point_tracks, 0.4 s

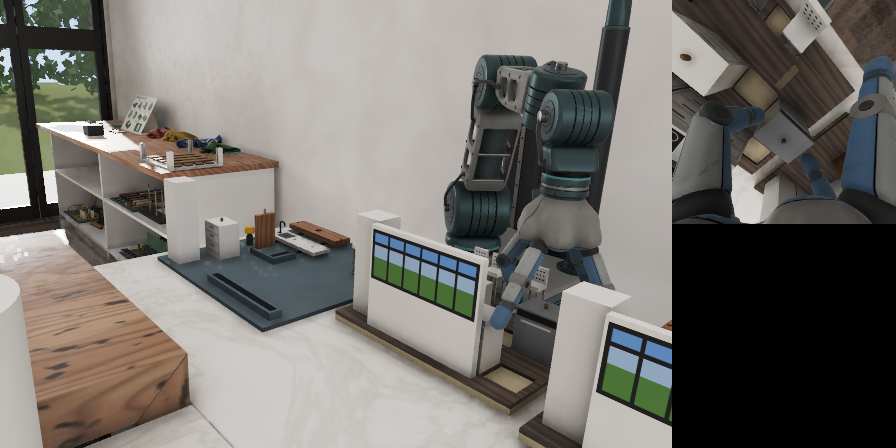R 297 115 760, -3 96 27, 65 23 -73, 73, tips 0 -46 157, 120 0 142, 0 46 157, -121 0 141. Base. Camera 404, 3 -96 -28
0: (557.9, 222.6, 0.727)
1: (516.0, 293.8, 0.794)
2: (578.0, 316.3, 0.726)
3: (0.000, -0.046, 0.157)
4: (0.120, 0.000, 0.142)
5: (0.000, 0.046, 0.157)
6: (-0.121, 0.000, 0.141)
base: (0.000, 0.000, 0.000)

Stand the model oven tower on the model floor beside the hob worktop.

0: (560.2, 206.3, 0.721)
1: (517.7, 279.4, 0.788)
2: (580.7, 300.8, 0.720)
4: (0.124, 0.000, 0.138)
5: (0.000, 0.047, 0.157)
6: (-0.124, 0.000, 0.138)
